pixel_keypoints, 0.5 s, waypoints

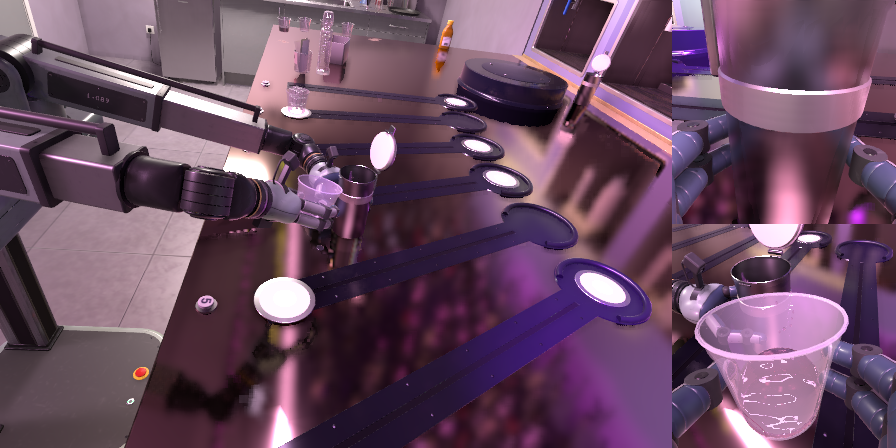R -40 -33 737, 53 3 85, 75 47 -48, 61, tips 0 -44 145, 12 36 147, -12 33 146. L 35 -37 911, 52 66 -55, -83 23 -50, 71, tips 0 47 145, 12 -41 147, -12 -41 147. Camera 555, 13 -80 -58

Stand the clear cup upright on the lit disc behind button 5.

R397597456441550444467581451t500512499i500490498m500492498 L488427500501479504527469496t500488499i500510499m500509499
